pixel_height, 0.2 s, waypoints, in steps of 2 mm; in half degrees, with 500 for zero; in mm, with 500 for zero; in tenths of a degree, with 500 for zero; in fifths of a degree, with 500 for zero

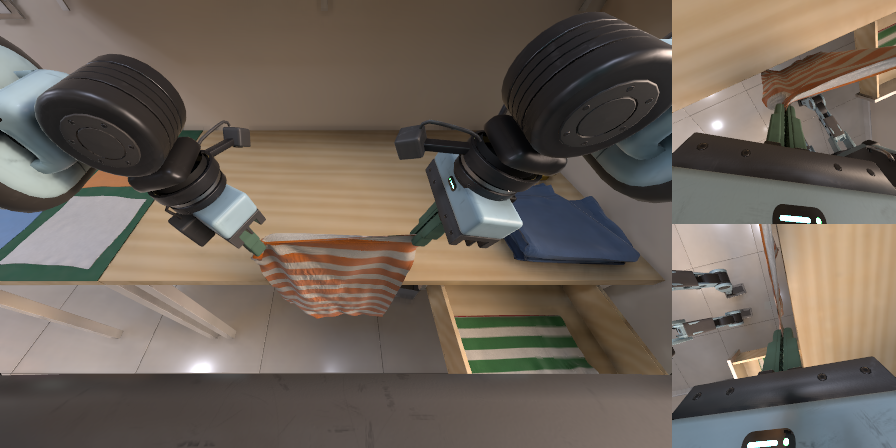R 124 267 190, -21 97 9, -1 -9 100, 2. L -126 291 189, 21 98 5, 81 -14 -57, 3. Base. Head 0 52. Camera 1303, 0 78 62, 100 0 0

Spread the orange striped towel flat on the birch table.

R413243501500500500501 L259252489500500500499 B500500500
